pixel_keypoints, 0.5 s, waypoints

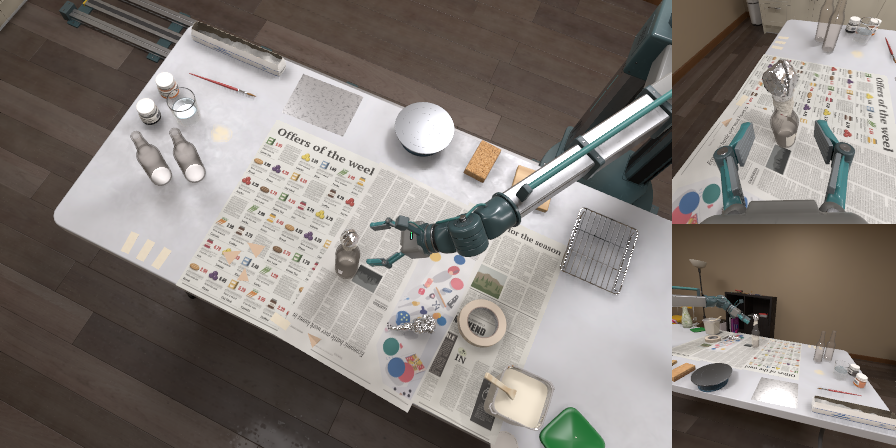R 86 47 1294, -83 11 54, 11 -93 36, 75. Base. Camera 1436, 1 -36 -93

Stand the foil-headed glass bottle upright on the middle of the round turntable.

R554525527507554529511509523
